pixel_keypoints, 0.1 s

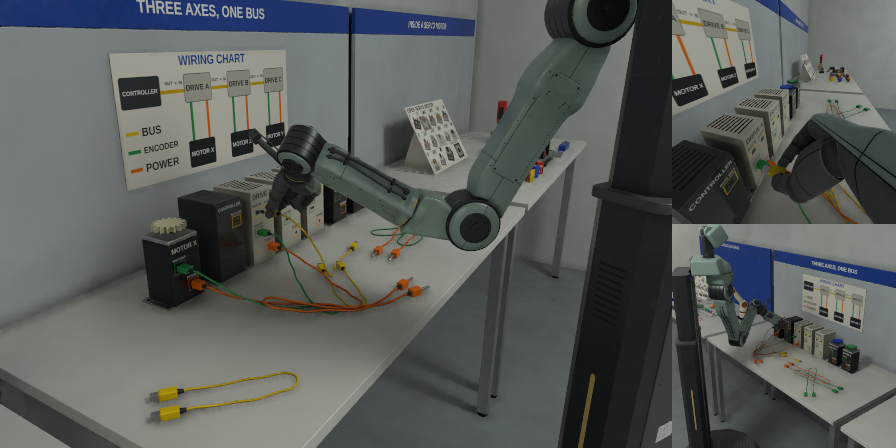R -135 -32 1179, -52 66 55, 49 -29 82, 1, tips 20 42 149, 22 71 150, 8 54 76, -14 52 67. Base. Camera 521, 0 -95 -32

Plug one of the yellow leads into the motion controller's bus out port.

R452430497425488500430485495t502517494i503484494m500500501r500500500 B500500500
